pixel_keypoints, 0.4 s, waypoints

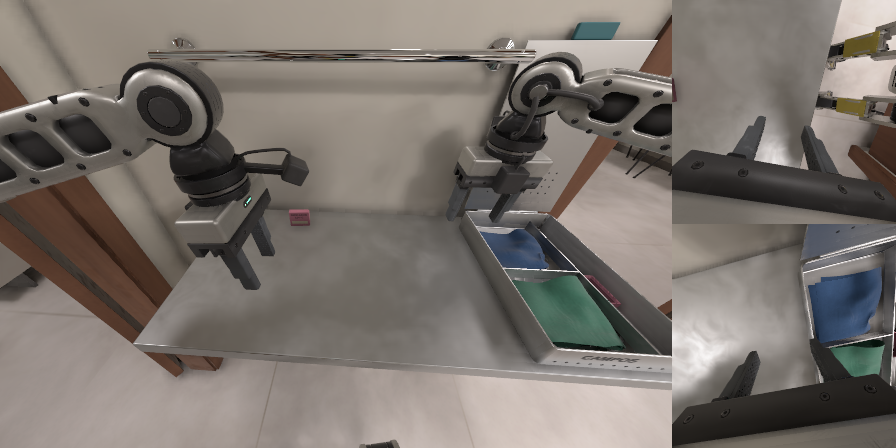R 256 -19 418, 1 72 69, 100 4 -5, 70. L -111 58 324, 12 78 62, -12 63 -77, 51. Base. Head -6 39. Camera 371, 0 -78 -63

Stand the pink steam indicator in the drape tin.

R559375523522460537571462540 L383451498409590499428532499 B500500500 E500500
